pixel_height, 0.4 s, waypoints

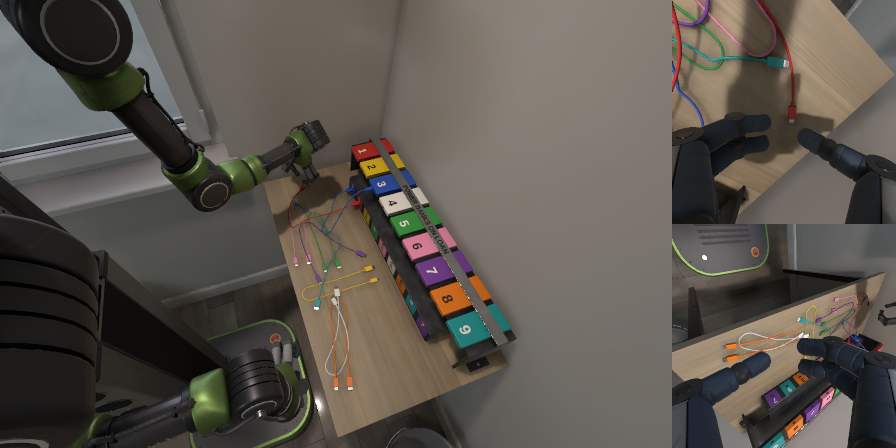R -82 737 153, 5 81 58, -28 -54 79, 25, tips 0 -21 130, 12 21 131, -12 21 131. L -111 838 786, 1 100 0, -79 0 62, 25, tips 0 21 129, 12 -20 130, -12 -21 130. Base. Camera 910, 1 82 58, 100 -1 0

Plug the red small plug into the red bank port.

R293362173500500500499t500500500i500500500m500500500 L301190000500491501499t500500500i500500500m500500501
